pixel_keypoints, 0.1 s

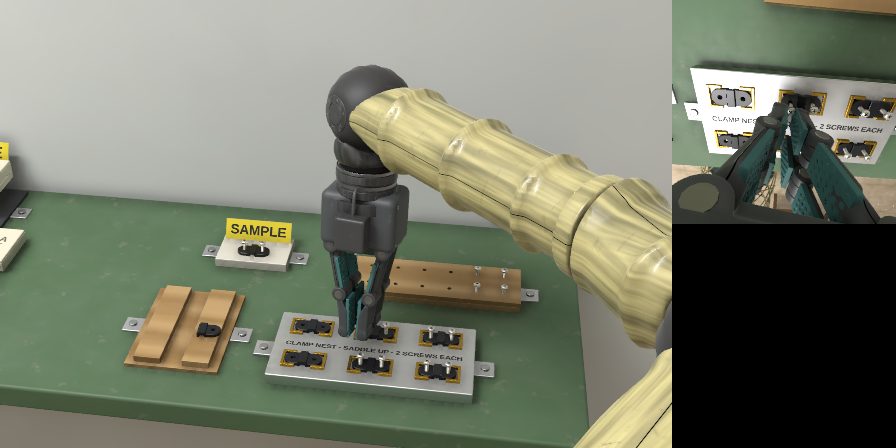R 26 98 1109, -3 92 39, 94 16 -31, 7. Camera 1533, 0 -84 -54

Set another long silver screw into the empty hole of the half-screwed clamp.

R528482500514631500533637501
